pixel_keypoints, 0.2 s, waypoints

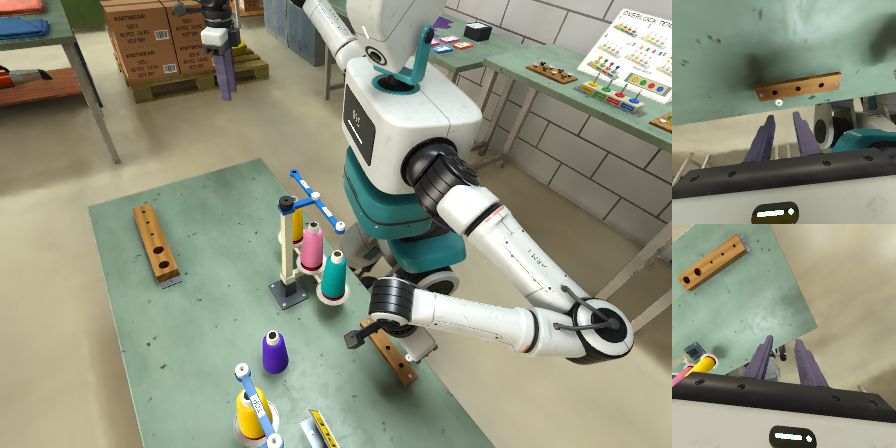R -291 -360 982, -6 71 70, 8 -69 71, 40. L 159 248 755, 29 51 81, -53 -62 58, 34. Base. Camera 1499, 6 -71 -70

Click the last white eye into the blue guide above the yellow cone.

R386232500 L567664526568671521584702521 B500500500
